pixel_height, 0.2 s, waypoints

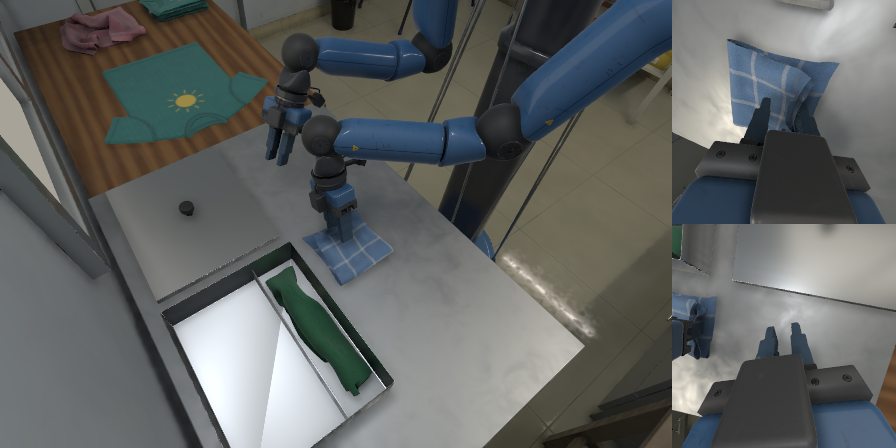R -119 631 638, -26 88 -39, -83 0 56, 22. L 23 696 485, 17 95 -27, -56 31 77, 38. Base. Camera 729, 2 81 58, 100 -2 0

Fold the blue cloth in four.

R276156099 L343229048509504506500 B500500500
